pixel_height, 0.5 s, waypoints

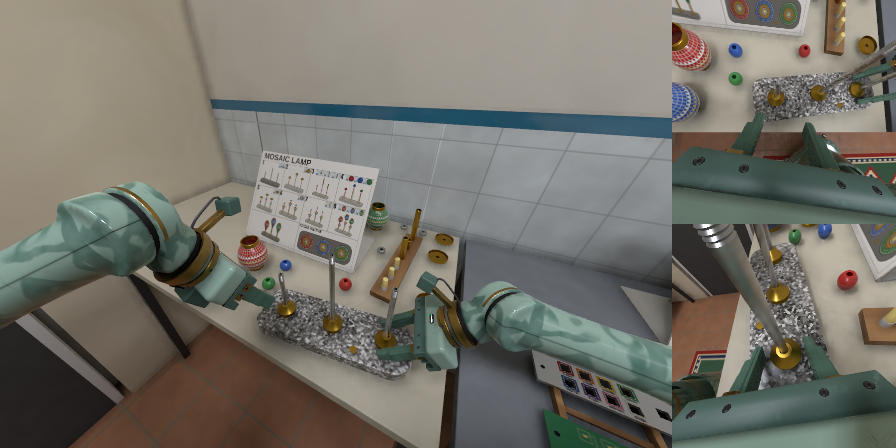R 98 418 250, -71 66 23, 31 0 95, 54. L -138 300 263, 31 87 38, 78 -1 -63, 54. Base. Head -8 32. Camera 461, 0 53 85, 100 0 0

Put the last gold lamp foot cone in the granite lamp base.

R397335060500500499500 L254290161
